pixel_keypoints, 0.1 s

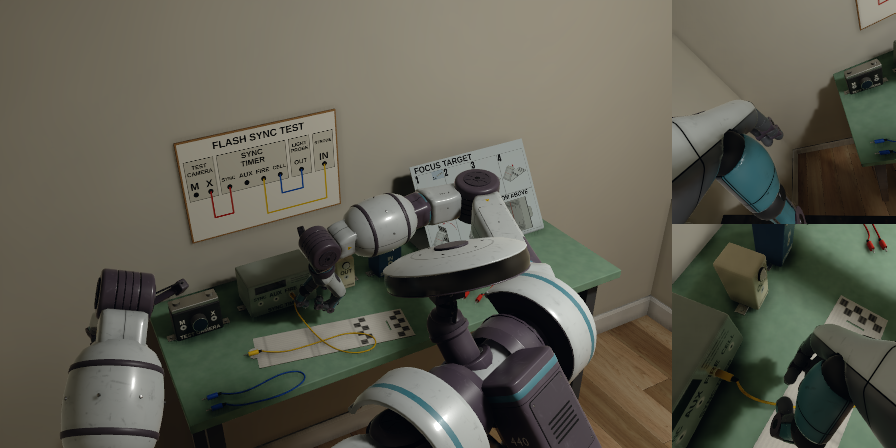R -71 227 1809, -53 71 46, 79 22 57, 9, tips 24 37 133, 26 80 135, 9 54 93. L -389 260 1261, 6 86 50, 72 31 -62, 119, tips 22 14 152, 30 -130 154, 6 -130 154. Base. Camera 1162, -6 -86 -50

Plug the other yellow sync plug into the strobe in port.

R492581498464627495475628499t500499500i500501500m500500500 L278629500 B500500500
